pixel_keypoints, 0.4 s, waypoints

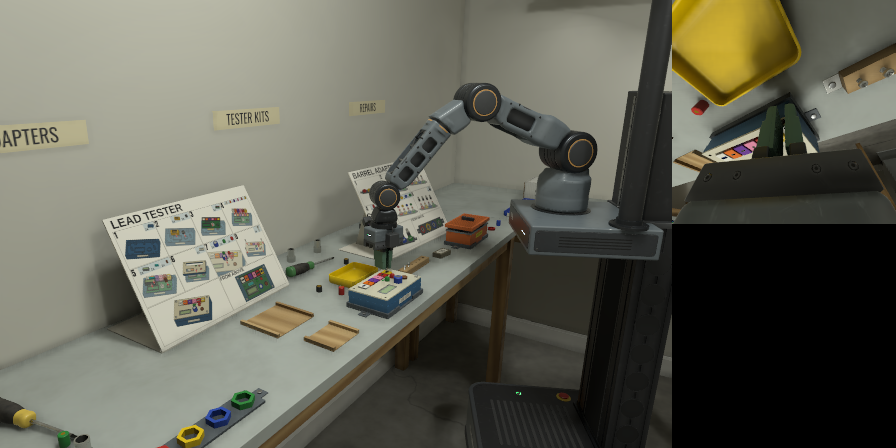R 128 107 1354, 0 97 25, 84 -13 53, 7. Base. Camera 540, -1 -96 -28

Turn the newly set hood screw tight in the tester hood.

R551493502547556509553556495 B500500500
